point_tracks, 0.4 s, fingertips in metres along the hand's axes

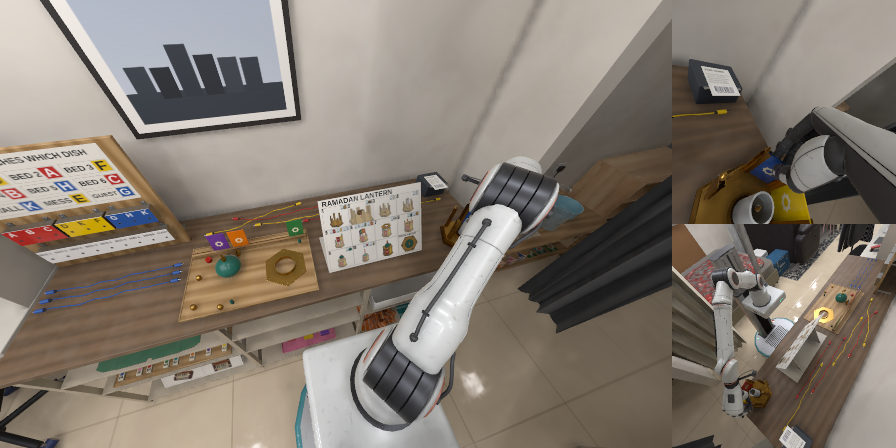R 620 -65 973, 5 64 76, 64 -61 47, 2, tips 22 54 176, 34 76 178, 8 77 178, -15 61 79, -31 59 72. Base. Head -15 48. Camera 1597, 0 -67 -74
0: (490.8, 186.9, 0.882)
1: (476.7, 209.6, 0.968)
2: (478.5, 206.7, 0.978)
3 thumb: (0.022, 0.054, 0.176)
4 index: (0.034, 0.076, 0.178)
5 middle: (0.008, 0.077, 0.178)
6 ring: (-0.015, 0.061, 0.079)
7 little: (-0.031, 0.059, 0.072)
base: (0.000, 0.000, 0.000)
head: (-0.260, 0.837)

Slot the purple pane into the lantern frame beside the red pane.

0: (490.8, 186.9, 0.882)
1: (476.2, 210.5, 0.965)
2: (479.1, 205.7, 0.982)
3 thumb: (0.022, 0.048, 0.176)
4 index: (0.034, 0.085, 0.178)
5 middle: (0.008, 0.086, 0.178)
6 ring: (-0.015, 0.060, 0.086)
7 little: (-0.030, 0.056, 0.080)
head: (-0.261, 0.837)
